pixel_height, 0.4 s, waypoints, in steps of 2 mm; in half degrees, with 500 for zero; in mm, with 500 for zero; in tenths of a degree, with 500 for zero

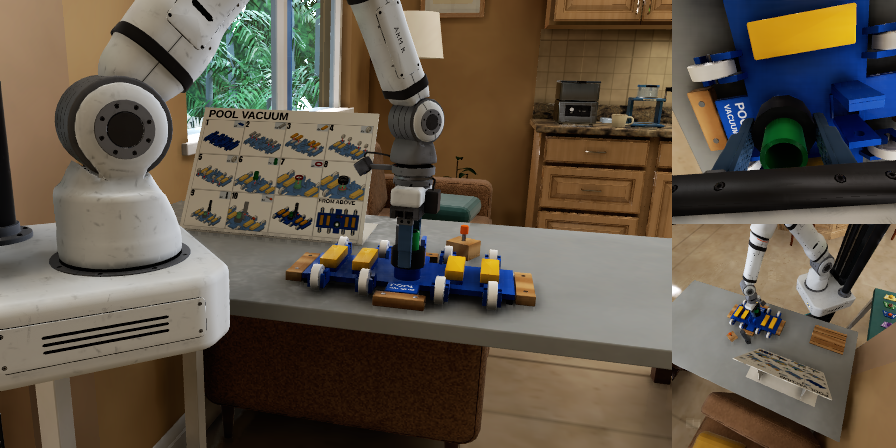R 128 292 962, 0 100 0, 32 0 95, 56. Base. Camera 1169, 1 24 97, 100 -2 0

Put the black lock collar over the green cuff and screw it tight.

R408253439500604500490 B500500500
